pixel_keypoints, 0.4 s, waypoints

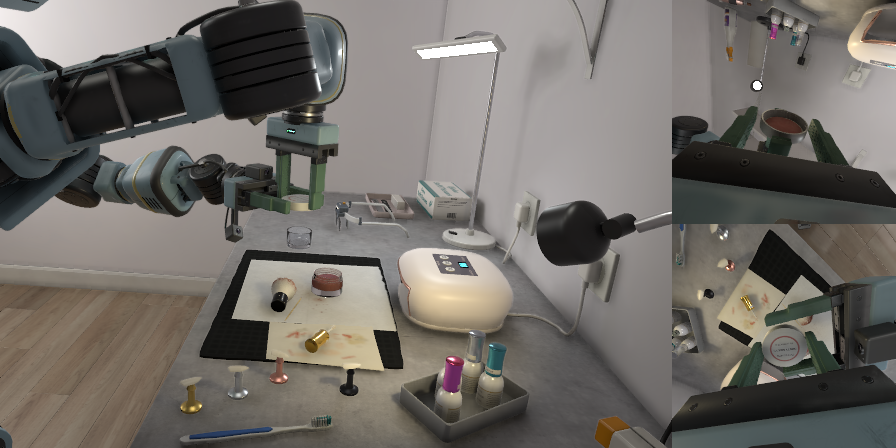R -59 -43 860, -7 95 29, -77 -24 59, 58. L -57 -34 866, 79 23 -57, 61 -17 77, 72. Camera 433, 7 -95 -29

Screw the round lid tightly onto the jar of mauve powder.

R484356491496477494464462488 L406443510477457516434470506
